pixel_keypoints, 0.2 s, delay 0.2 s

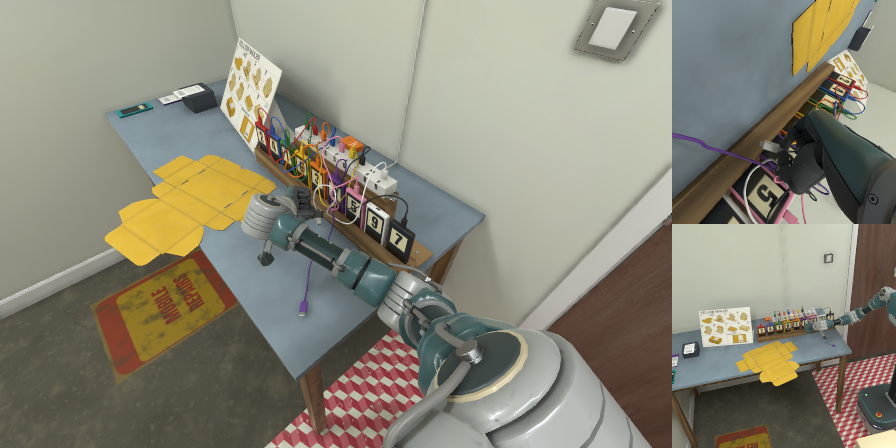R -40 -35 791, 82 0 58, -54 -34 77, 0, tips 17 38 106, 19 52 108, 7 45 63, -10 43 56, -22 42 51. Base. Head -41 46. Camera 1444, 0 -69 -72

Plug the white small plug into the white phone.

R452459435500481412499473413t502509495i502491494m500500500r500500500l500500500 B500500500
